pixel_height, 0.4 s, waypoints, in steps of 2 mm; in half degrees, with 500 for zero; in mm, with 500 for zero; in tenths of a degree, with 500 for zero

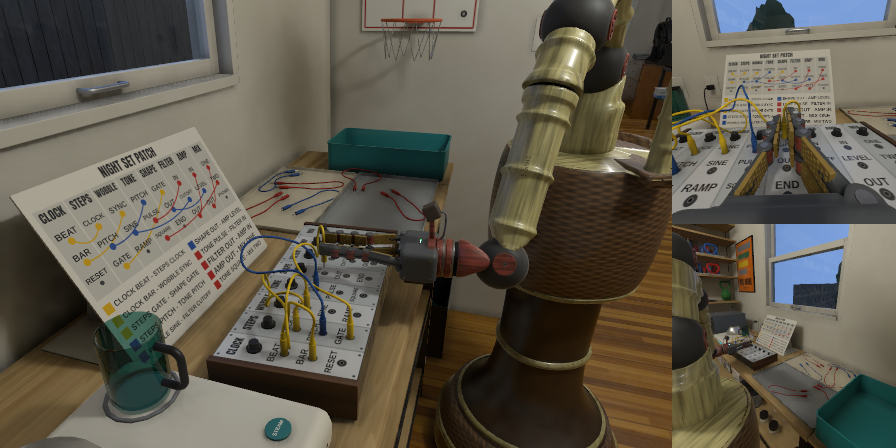R -9 363 688, -97 2 23, 23 0 97, 8. Base. Camera 1318, 0 42 91, 100 0 0

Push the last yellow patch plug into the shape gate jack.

R331250474503500501492 B500500500
